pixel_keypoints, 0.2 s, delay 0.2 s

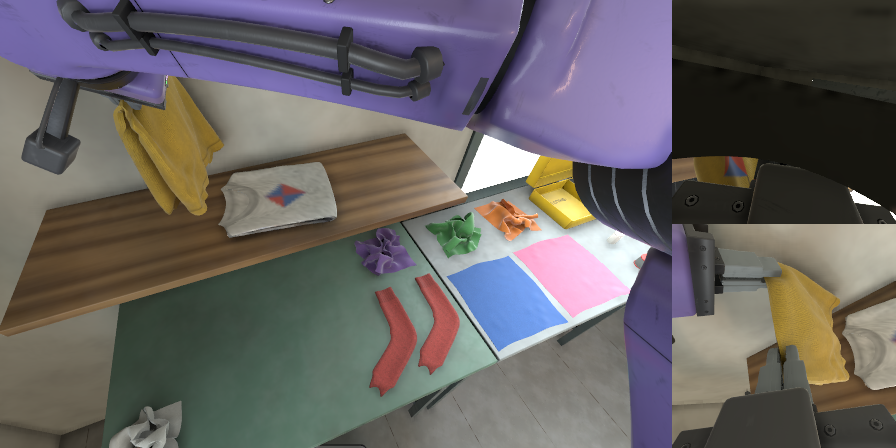R -242 -152 339, -43 -11 89, 89 12 45, 7. L -281 -244 424, 46 23 86, 76 -61 -24, 8. Base. Head 0 48. Camera 758, 0 -67 -74

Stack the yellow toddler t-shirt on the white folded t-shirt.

R271264535287315527310322521 L204150524316251520307269517 B500500500
